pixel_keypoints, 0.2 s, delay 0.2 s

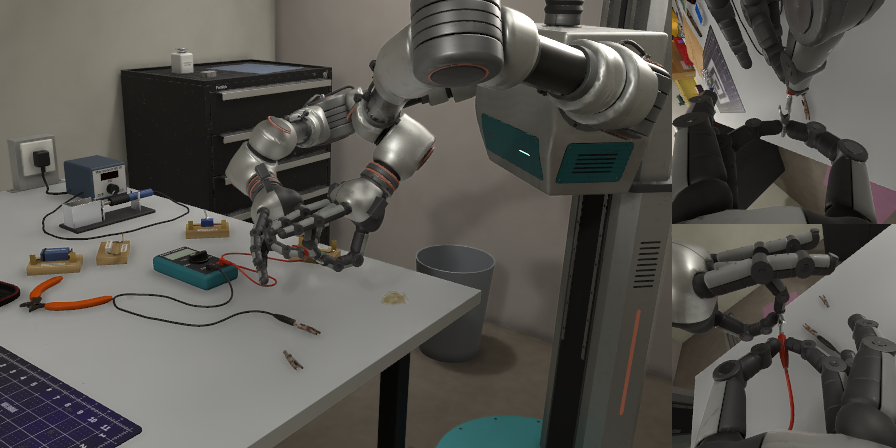R -53 39 1118, 44 60 -67, -89 40 -23, 3, tips 0 -13 144, 23 78 145, 0 8 145, -23 78 145. L -29 57 1067, -61 78 -14, 65 59 49, 3, tips 0 11 129, 23 -80 144, 0 -9 131, -23 -87 142. Base. Camera 1249, 2 -95 -31

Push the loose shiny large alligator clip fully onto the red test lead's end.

R438470500472531499461538500t500514494i500500500m500480489r500501500 L525462507482557506475547508t500483487i500500500m500528477r500498498 B500500500
